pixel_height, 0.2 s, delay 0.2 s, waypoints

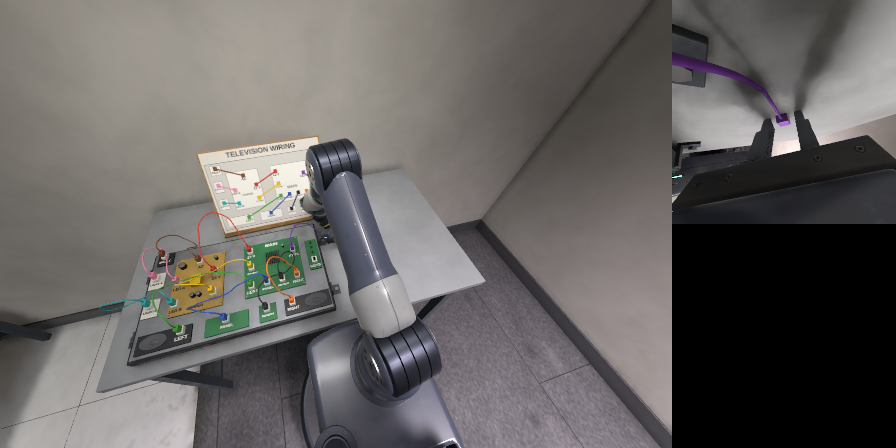R 59 707 466, 62 70 -35, 48 1 88, 32. Base. Head -15 51. Camera 722, 0 78 63, 100 0 0

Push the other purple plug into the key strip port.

R350245015500500500468 B500500500 E500500
